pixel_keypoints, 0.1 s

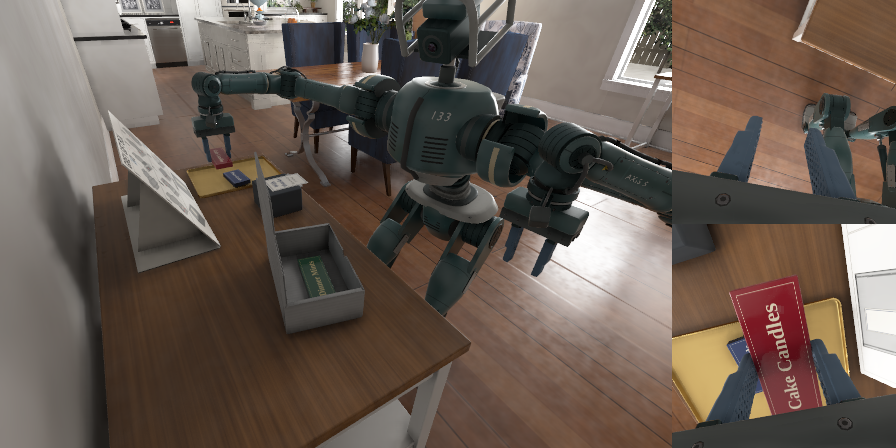R -361 -210 1084, -2 83 55, -88 25 -41, 48. L 331 66 620, -2 84 54, -65 -43 63, 41. Base. Camera 551, 2 -84 -55

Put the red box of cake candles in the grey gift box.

R385345465402402466382408469 L709466500 B500500500
